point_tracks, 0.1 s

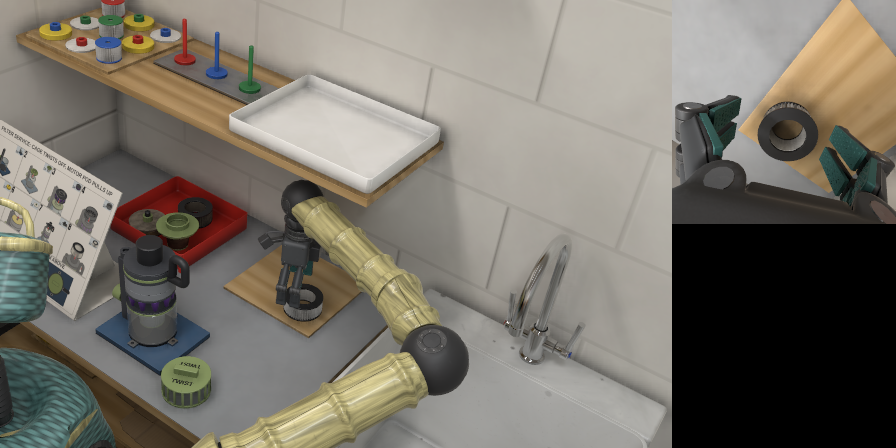R -92 140 1826, -10 81 57, 21 -54 81, 106. Base. Camera 1261, 10 -81 -58
0: (297.5, 243.0, 1.758)
1: (286.2, 304.2, 1.775)
2: (300.6, 269.5, 1.878)
base: (0.000, 0.000, 0.000)

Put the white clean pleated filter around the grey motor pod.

0: (304.8, 246.1, 1.772)
1: (293.8, 306.7, 1.790)
2: (307.8, 271.9, 1.892)
